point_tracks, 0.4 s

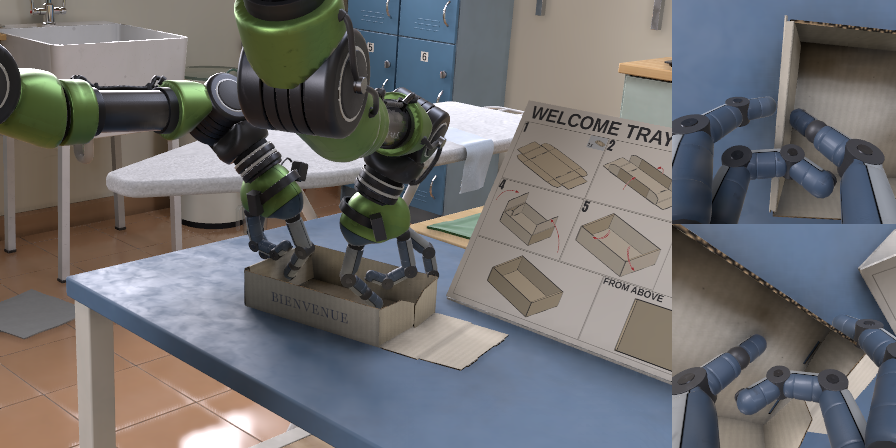R 76 95 1332, 23 90 38, 97 -25 1, 20, tips 0 -24 144, 12 48 146, -12 -22 98. L -75 59 1382, 9 87 48, 83 20 -52, 0, tips 0 13 145, 12 -15 141, -12 22 93. Base. Camera 504, 5 -95 -30
0: (372.8, 213.4, 1.287)
1: (377.5, 298.7, 1.332)
2: (406.6, 291.2, 1.332)
3: (0.000, -0.024, 0.144)
4: (0.012, 0.048, 0.146)
5: (-0.012, -0.022, 0.098)
10: (270.0, 188.7, 1.324)
11: (286.5, 267.8, 1.377)
12: (274.9, 264.5, 1.387)
13: (0.000, 0.013, 0.145)
14: (0.012, -0.015, 0.141)
15: (-0.012, 0.022, 0.093)
base: (0.000, 0.000, 0.000)

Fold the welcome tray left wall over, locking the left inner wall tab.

0: (370.2, 224.0, 1.289)
1: (369.7, 310.5, 1.334)
2: (411.7, 299.3, 1.333)
3: (0.000, -0.043, 0.148)
4: (0.012, 0.045, 0.147)
10: (269.9, 189.7, 1.326)
11: (286.4, 268.6, 1.379)
12: (274.8, 265.4, 1.389)
13: (0.000, 0.010, 0.144)
14: (0.012, 0.000, 0.136)
15: (-0.012, 0.021, 0.095)
